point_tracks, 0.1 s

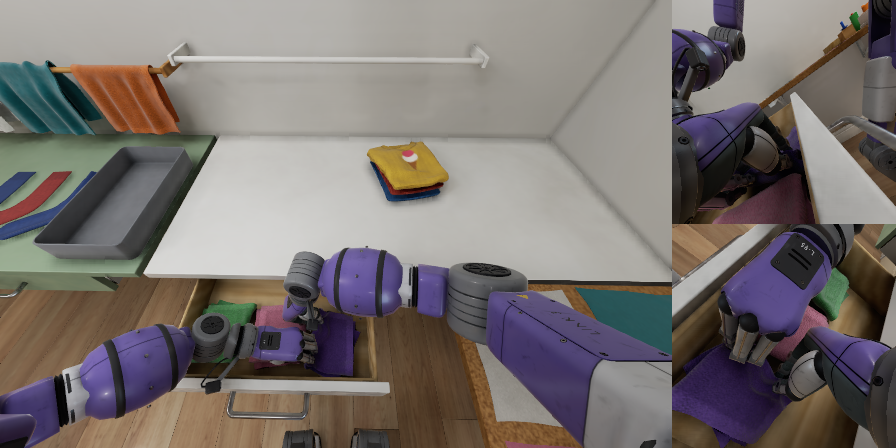R -53 246 622, 49 55 68, -87 30 39, 1, tips 17 34 125, 21 51 126, 4 49 126, -12 47 121. L -63 309 566, 48 54 68, -87 30 38, 0, tips 13 -36 125, 21 -52 126, 2 -51 127, -13 -49 122. Base. Head 0 52. Camera 1356, 0 -62 -78
0: (284.5, 304.4, 0.541)
1: (317.6, 319.0, 0.618)
2: (310.7, 320.2, 0.626)
3: (0.017, 0.034, 0.125)
4: (0.021, 0.051, 0.126)
5: (0.004, 0.049, 0.126)
6: (-0.012, 0.047, 0.121)
10: (273.6, 346.0, 0.484)
11: (304.0, 356.8, 0.570)
12: (311.2, 356.0, 0.562)
13: (0.013, -0.036, 0.125)
14: (0.021, -0.052, 0.126)
15: (0.002, -0.051, 0.127)
16: (-0.013, -0.049, 0.122)
base: (0.000, 0.000, 0.000)
head: (0.000, 0.902)

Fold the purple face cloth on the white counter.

0: (282.8, 303.4, 0.537)
1: (316.9, 318.0, 0.614)
2: (310.3, 319.2, 0.621)
3: (0.020, 0.075, 0.103)
4: (0.018, 0.025, 0.112)
5: (0.006, 0.036, 0.119)
10: (272.7, 345.5, 0.480)
11: (304.4, 356.3, 0.565)
12: (311.5, 355.5, 0.557)
13: (0.020, -0.077, 0.103)
14: (0.019, -0.027, 0.114)
15: (0.005, -0.035, 0.119)
16: (-0.012, -0.047, 0.122)
head: (0.000, 0.903)
